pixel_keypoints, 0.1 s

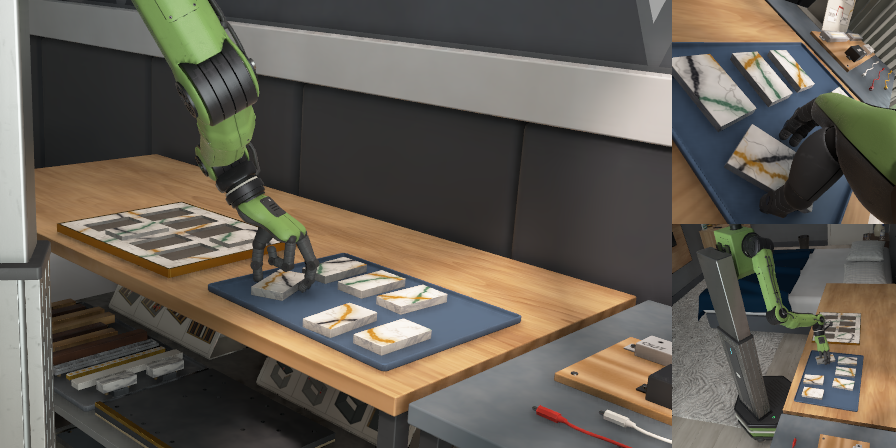R -88 88 1541, -4 96 27, 92 14 -36, 68, tips 15 5 125, 23 88 126, 6 88 125, -10 40 66. Base. Camera 518, 5 -96 -26

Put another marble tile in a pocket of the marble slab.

R447473500423572499468584501t500504500i500497500m500495500r500500499 B500500500
